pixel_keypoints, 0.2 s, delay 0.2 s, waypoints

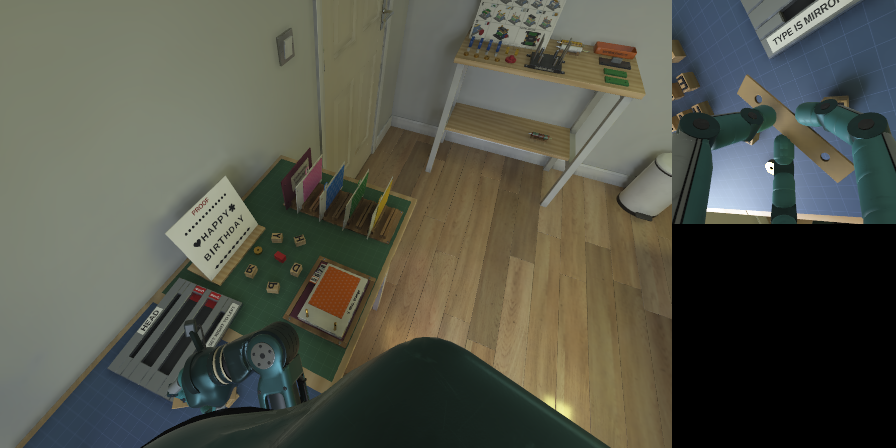R -256 328 589, -42 66 62, 90 19 40, 21, tips 0 -16 151, 17 10 152, -17 10 152. Base. Head -52 52. Camera 768, 0 -62 -78

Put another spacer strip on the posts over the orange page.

R440658574417681593430686576t500499500i495497499m505497498 B500500500 E503499
